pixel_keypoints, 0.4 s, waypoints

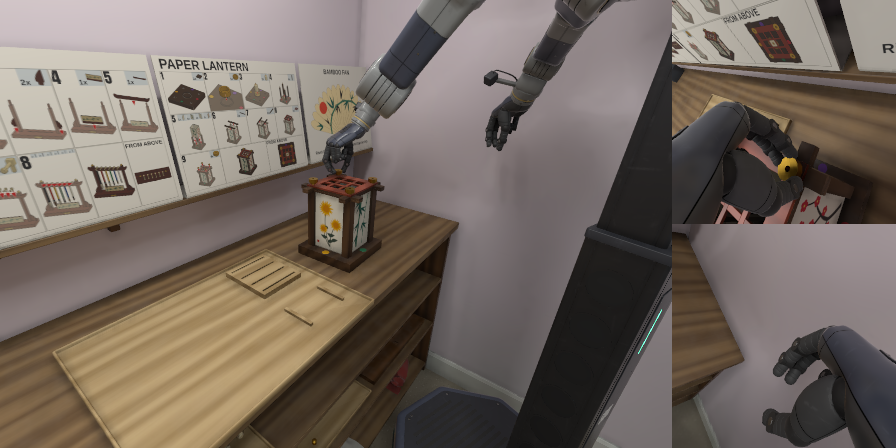R 452 -226 938, -3 91 42, 3 -42 91, 34, tips 15 23 125, 24 71 126, 6 71 125, -10 40 67, -21 39 60. L 7 -167 1003, -3 91 41, 97 -8 25, 17, tips 16 -31 124, 23 -62 126, 6 -64 125, -10 -40 61, -21 -40 55. Base. Camera 498, 3 -91 -41

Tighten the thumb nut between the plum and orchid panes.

R668312500663382495653377504t500500500i500500500m500500500r500500500l500500499 L503356500504417490499416510t500481493i498511497m500509496r500499497l500499498 B500500500
